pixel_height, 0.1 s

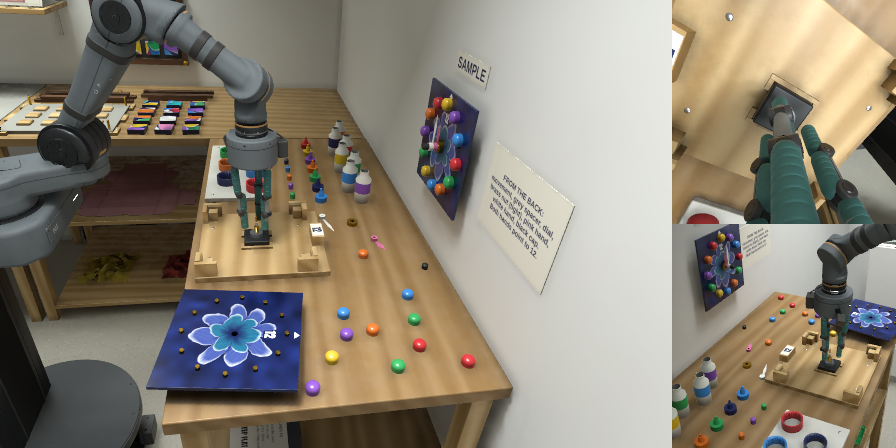R -142 533 866, 2 100 -2, -10 -2 -99, 35. Camera 591, 3 52 85, 100 -6 0

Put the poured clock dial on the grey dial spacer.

R255209087495517498525
